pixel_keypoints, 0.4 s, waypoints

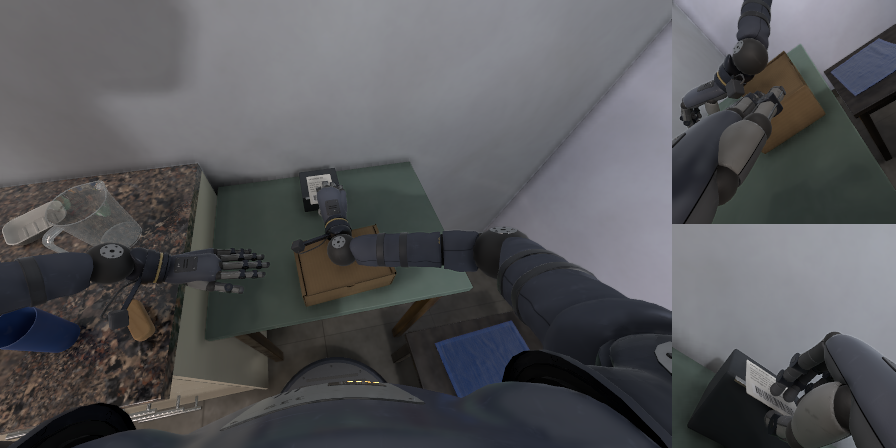R -39 -75 758, -14 -18 97, -13 -97 -20, 15, tips 15 31 124, 21 59 126, 4 61 126, -12 60 122, -27 65 109. L -249 147 597, 26 53 81, -93 35 8, 30, tips 56 -104 74, 27 -144 96, 4 -154 102, -18 -145 97, -39 -120 89. Base. Head -6 56. Camera 671, 0 -56 -83

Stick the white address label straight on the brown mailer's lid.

R490467500487465498485456502t500506500i500491499m500491500r500490500l500490500 L356563500382599501403587500t500500501i500500500m500500500r500500500l499498497 B500500500 E499500
